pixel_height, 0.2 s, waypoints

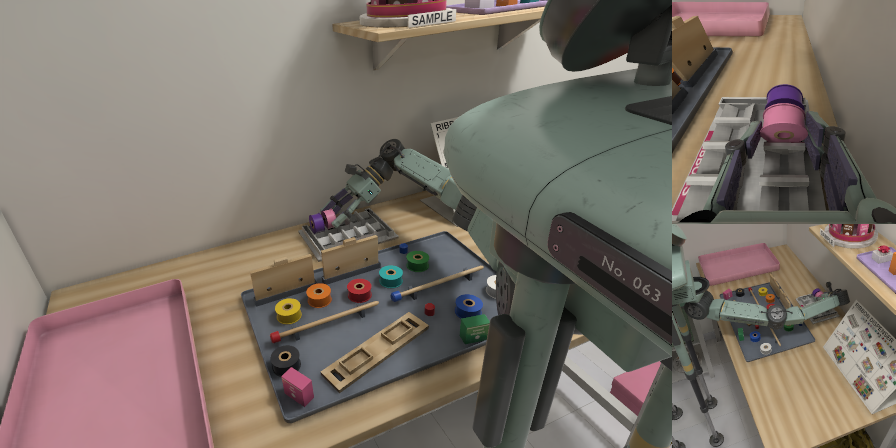R -52 615 1084, -75 57 -32, -39 0 92, 54. Base. Camera 668, -4 51 86, 100 7 0

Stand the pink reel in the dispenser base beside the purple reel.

R332216051500500500515 B500500500
